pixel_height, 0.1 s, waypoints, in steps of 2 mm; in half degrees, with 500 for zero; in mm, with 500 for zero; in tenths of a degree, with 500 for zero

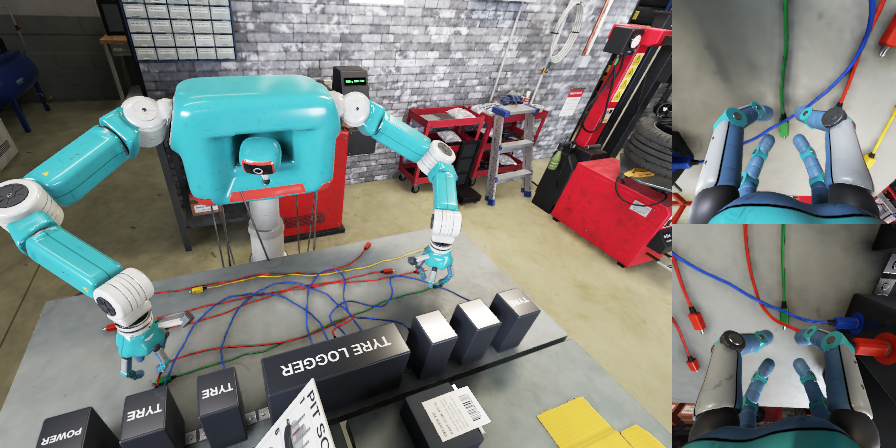R -359 683 392, -6 100 -2, -36 -4 -93, 36, tips 0 -25 123, 25 0 123, 0 25 124, -25 0 123. L 334 725 713, 7 100 2, -92 6 39, 36, tips 0 24 124, 25 0 123, 0 -25 123, -24 0 123. Base. Camera 1591, 3 60 80, 100 -6 0

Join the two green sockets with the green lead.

R145363454500499500500t500500500i500500500m500500500r500500500 L434277433500501500501i500500500m500499500r500500500 B500500500
